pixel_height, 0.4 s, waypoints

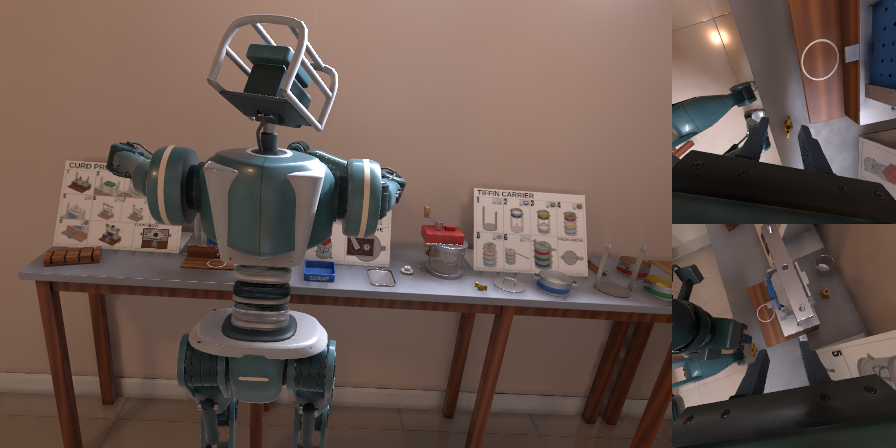R -194 476 1408, -48 87 6, 12 0 99, 43. L -271 607 1295, 0 100 1, 42 -1 91, 42. Base. Camera 690, 3 35 94, 100 -8 0

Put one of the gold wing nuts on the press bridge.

R292214196499508497500 L243261055500490500500
